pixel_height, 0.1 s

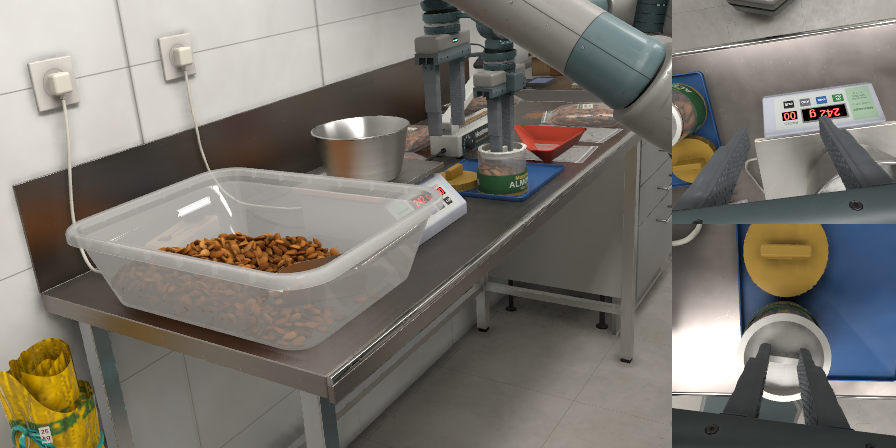R 310 412 1563, 0 100 0, 68 0 73, 31. L 176 311 1392, 0 100 0, -58 0 -82, 79. Base. Camera 508, -3 33 94, 99 10 0

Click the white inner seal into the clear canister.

R501155079500500500470 L446123196 B500500500
